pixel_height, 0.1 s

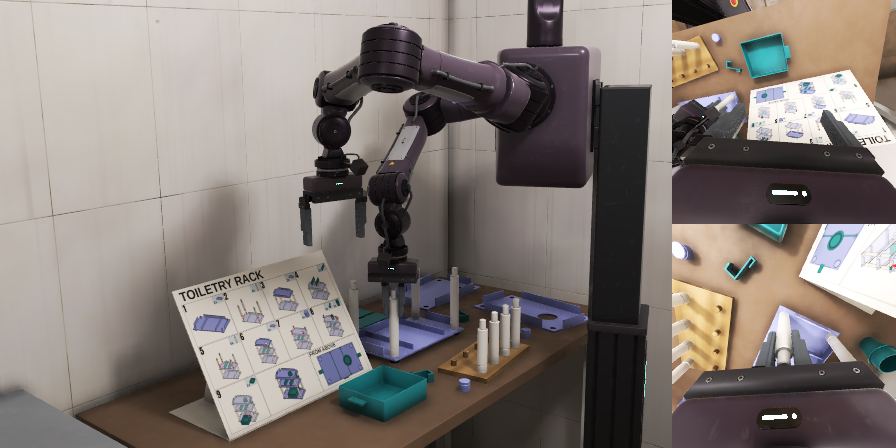R 119 559 1698, 0 100 0, -97 0 22, 21. L -12 332 1493, 0 100 0, -86 0 -51, 110. Base. Camera 685, -1 20 98, 100 3 0

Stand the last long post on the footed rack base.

R393310126500500500519 L333234353 B500500500
